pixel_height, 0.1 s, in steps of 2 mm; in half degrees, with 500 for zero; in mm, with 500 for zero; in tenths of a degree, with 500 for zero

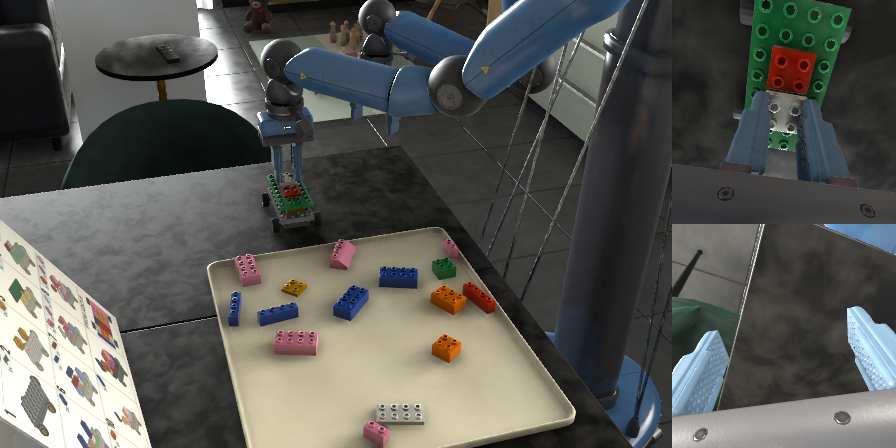R 76 702 1529, -1 100 0, 70 1 -71, 94. L -99 705 1298, 0 100 0, -96 0 -26, 24. Base. Camera 1542, -1 53 85, 100 1 0

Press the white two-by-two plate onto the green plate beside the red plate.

L286174417500500500476 B500500500
